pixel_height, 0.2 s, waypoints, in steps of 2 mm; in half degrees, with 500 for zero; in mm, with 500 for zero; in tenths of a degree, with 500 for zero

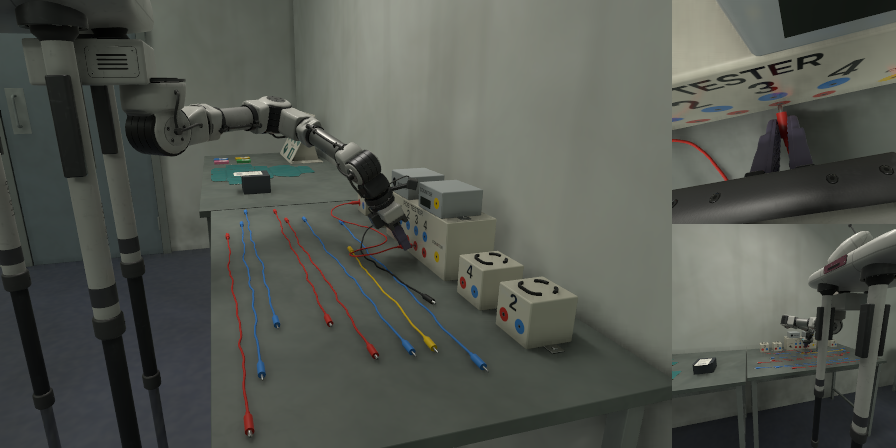R 165 377 1074, 47 88 12, 26 0 -97, 10. Base. Camera 1239, 0 29 96, 100 1 0

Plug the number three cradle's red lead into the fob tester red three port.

R406242431500500500490 B500500500
